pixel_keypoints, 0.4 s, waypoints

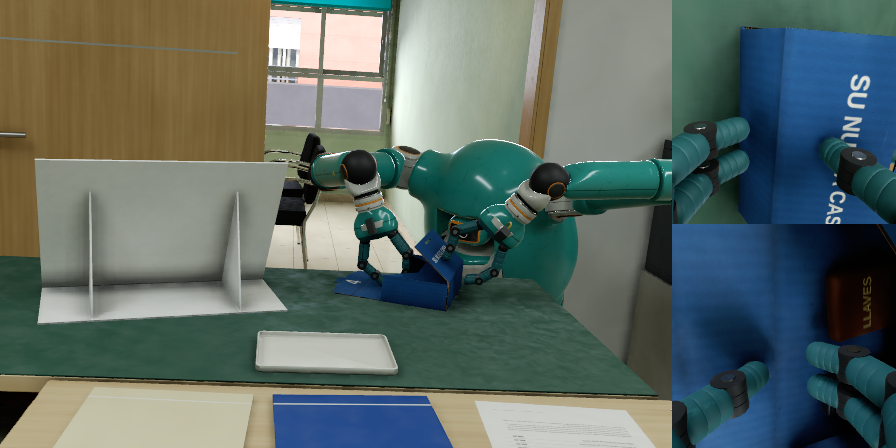R 111 110 1506, 28 95 10, 92 -24 -30, 23, tips 0 -18 144, 12 22 146, -12 22 146. L 242 82 1443, -65 68 33, -71 -70 7, 44, tips 0 31 145, 12 -30 146, -12 -30 146. Base. Camera 447, 6 -97 -21

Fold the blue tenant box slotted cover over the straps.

R537499501541586503566577501t500488504i500501500m500500500 L647492515601554514631582510t500499500i500499500m500499500 B500500500
